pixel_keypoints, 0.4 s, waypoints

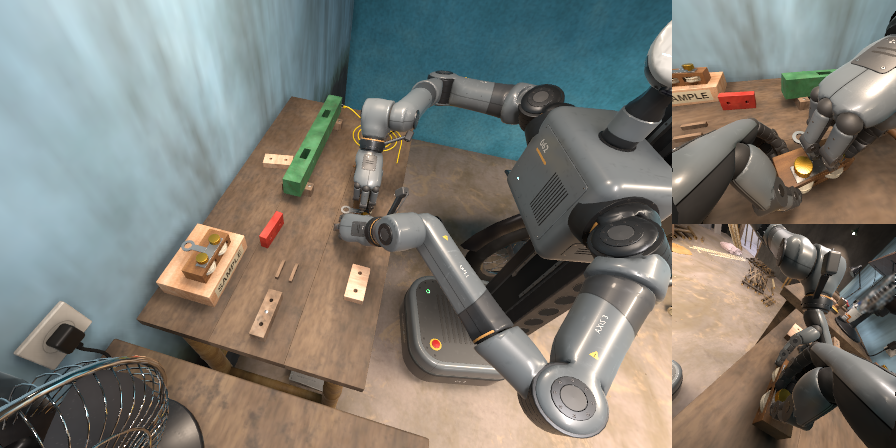R 88 -64 850, -5 62 78, -19 77 -62, 17, tips 17 29 124, 25 61 125, 6 65 125, -13 41 66. L 60 7 826, 18 11 98, 97 12 -19, 43, tips 17 -17 124, 26 -76 125, 6 -76 125, -14 -43 56. Base. Camera 674, 6 -62 -78

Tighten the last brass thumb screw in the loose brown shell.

R538414498534462489528466507t501517494i500494497m500492496r500500497 L516495500532504502513501499t502473494i500513497m499514496r500500500 B500500500
